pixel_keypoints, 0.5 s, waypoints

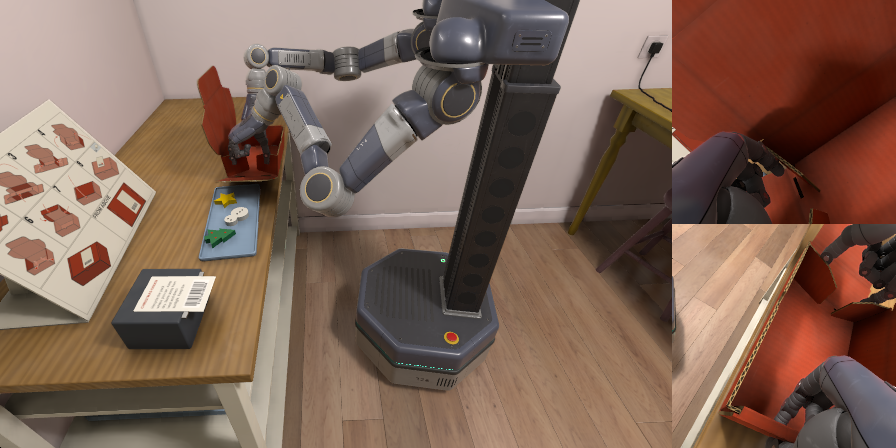R -225 -276 1176, 3 60 80, -10 80 -59, 1, tips 15 34 123, 17 55 122, 7 46 61, -10 44 56, -22 42 51. L -234 -174 997, 2 78 63, 100 -3 1, 49, tips 15 -3 124, 15 -90 125, 7 -44 74, -10 -40 66, -22 -39 60. Base. Camera 1310, -2 -78 -63

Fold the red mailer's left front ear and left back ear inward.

R422327507430373504430376509t502516495i500498500m500499502r500500500l500500500 L404343473423407475400408476t500500500i500500500m500500500r500500499l501501500 B500500500
